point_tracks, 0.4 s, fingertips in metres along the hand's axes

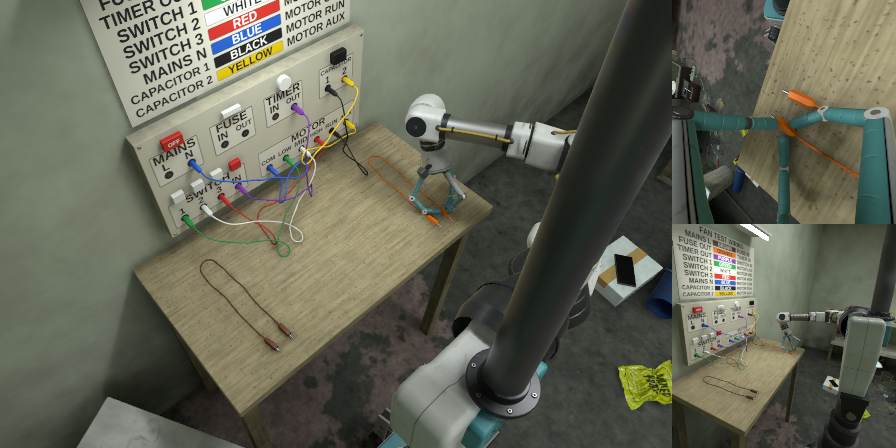R 292 -13 1322, 26 87 42, -45 -27 85, 19, tips 0 -15 168, 14 8 167, -14 8 167. Base. Camera 1036, 1 -60 -80
0: (438.1, 176.7, 1.272)
1: (450.9, 220.2, 1.305)
2: (441.5, 216.2, 1.338)
3 thumb: (0.000, -0.015, 0.168)
4 index: (0.014, 0.008, 0.167)
5 middle: (-0.014, 0.008, 0.167)
base: (0.000, 0.000, 0.000)

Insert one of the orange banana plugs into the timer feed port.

0: (438.4, 179.0, 1.277)
1: (449.8, 221.8, 1.314)
2: (442.9, 218.8, 1.339)
3 thumb: (0.000, -0.011, 0.168)
4 index: (0.009, 0.005, 0.167)
5 middle: (-0.012, 0.007, 0.168)
